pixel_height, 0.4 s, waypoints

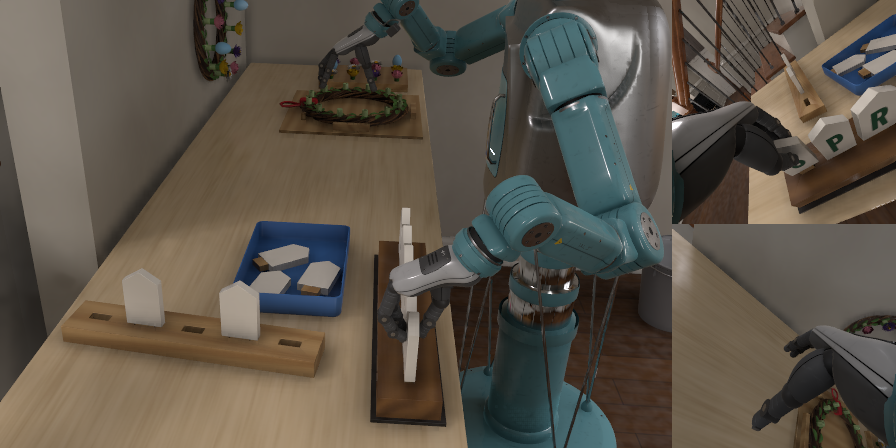R 38 455 1632, 0 100 0, -98 0 19, 96, tips 15 -12 123, 21 106 124, 4 106 125. L 112 545 789, -4 99 12, 100 4 3, 9, tips 16 -34 125, 24 -57 125, 6 -59 125. Base. Camera 658, 1 45 89, 100 -2 0

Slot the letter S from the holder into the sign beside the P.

R347084203 L410334103500501500491t503463481i496519491m499518490 B500500500
